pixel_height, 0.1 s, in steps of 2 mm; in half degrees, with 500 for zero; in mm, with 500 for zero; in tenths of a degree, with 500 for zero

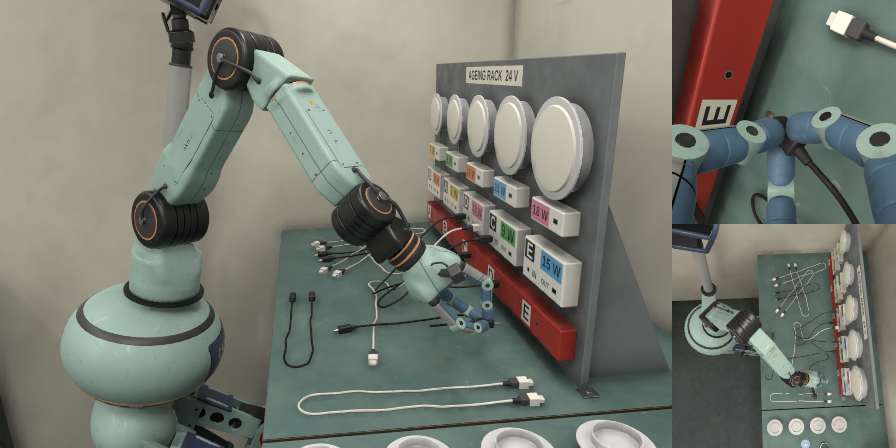R 214 380 726, 72 69 -5, -68 72 10, 6, tips 0 -9 142, 11 4 144, -12 4 144. Base. Camera 1252, -1 29 96, 100 4 0

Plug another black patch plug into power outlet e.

R499319435497486496497t500501500i478497487m522497487 B500500500
